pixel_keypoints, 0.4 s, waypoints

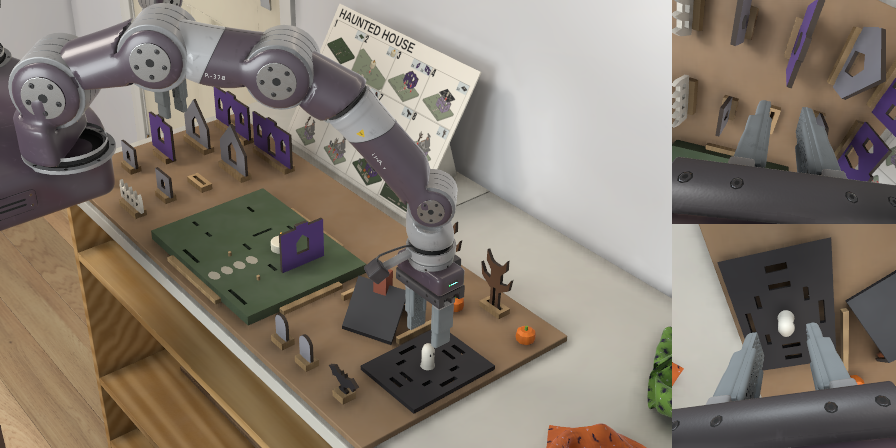R 136 153 1632, 2 84 54, -60 -42 68, 44. L -315 -224 2133, 2 84 53, 71 -39 59, 28. Base. Camera 1107, -2 -84 -54

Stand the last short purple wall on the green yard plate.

R594553500606669500578638500 L318254528335333527314343529 B500500500
